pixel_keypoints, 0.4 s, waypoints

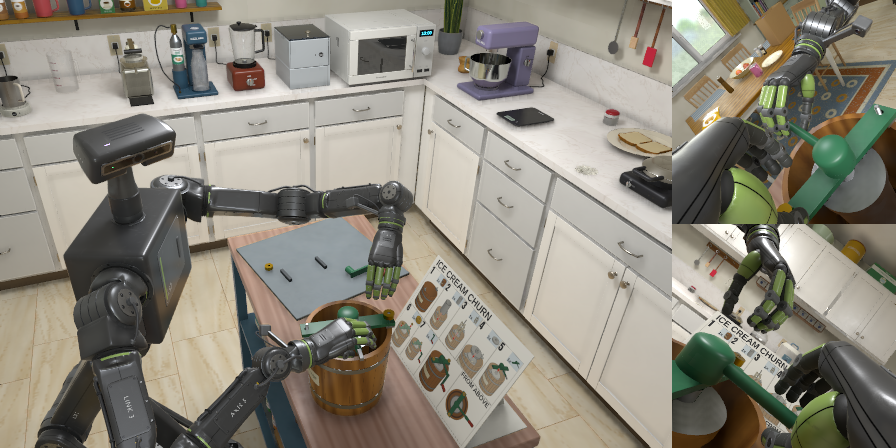R 46 265 1272, 59 41 69, 61 -79 -6, 34, tips 15 22 124, 21 71 125, 4 71 125, -12 72 122, -28 74 110. L 87 150 1356, -12 92 37, 17 -35 92, 42, tips 15 -19 124, 21 -75 126, 4 -75 125, -13 -75 122, -28 -77 110. Base. Camera 1946, 1 -84 -54

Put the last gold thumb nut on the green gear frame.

R487655500511694500528662500t500500500i500501500m500500500r500501500l500500500 L512499576496567543495569536t500500500i500500500m500500500r500501500l500500500 B500500500
